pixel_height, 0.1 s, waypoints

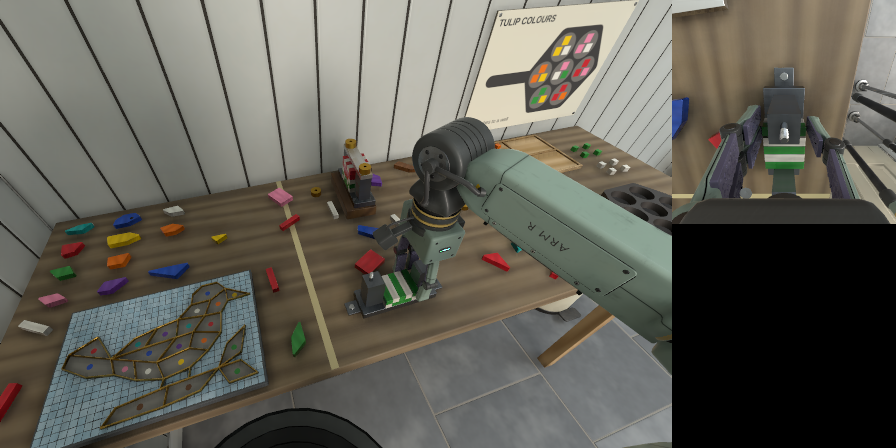R 136 440 309, 0 100 0, 30 0 -95, 52. Base. Camera 486, 0 71 71, 100 0 0

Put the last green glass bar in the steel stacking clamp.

R414276046500500500507 B500501500
